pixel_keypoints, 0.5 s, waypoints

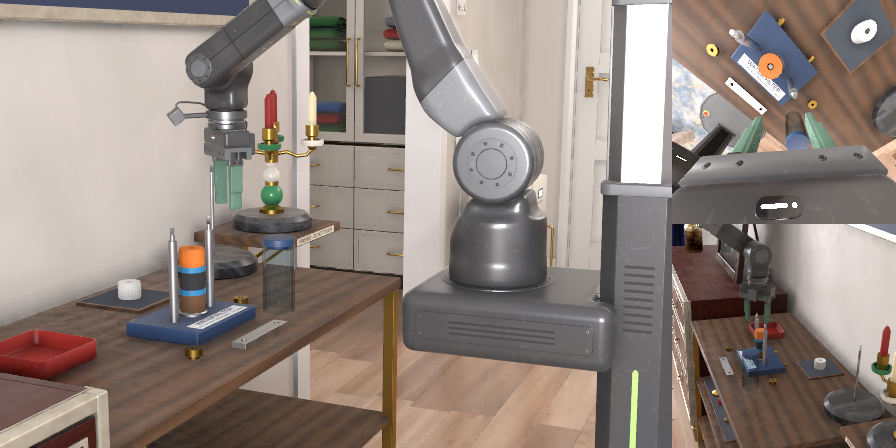R -185 -42 1706, 0 98 18, -44 -16 89, 60. Base. Camera 476, 0 -98 -18

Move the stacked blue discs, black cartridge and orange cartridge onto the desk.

R354395477363508476348497477 B500500500
